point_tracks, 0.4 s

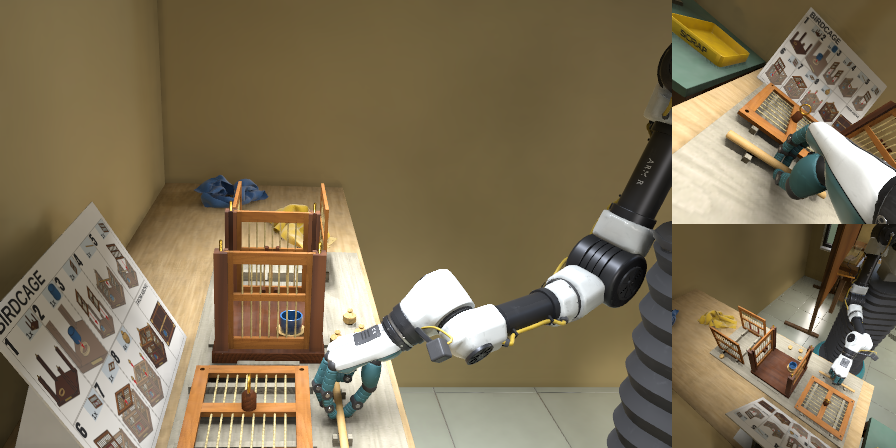R 7 274 948, -22 92 32, -97 -18 -15, 7, tips 15 36 123, 24 58 125, 7 58 124, -10 40 63, -21 39 57. Base. Camera 621, 5 -94 -34
0: (358.4, 337.7, 0.909)
1: (348.2, 408.4, 0.950)
2: (330.6, 405.8, 0.945)
3: (0.015, 0.036, 0.123)
4: (0.024, 0.058, 0.125)
5: (0.007, 0.058, 0.124)
6: (-0.010, 0.040, 0.063)
7: (-0.021, 0.039, 0.057)
base: (0.000, 0.000, 0.000)

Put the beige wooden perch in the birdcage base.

0: (359.1, 325.0, 0.901)
1: (346.5, 396.4, 0.941)
2: (333.3, 394.5, 0.938)
3: (0.016, 0.050, 0.118)
4: (0.023, 0.052, 0.122)
5: (0.006, 0.052, 0.121)
6: (-0.010, 0.041, 0.059)
7: (-0.021, 0.039, 0.054)
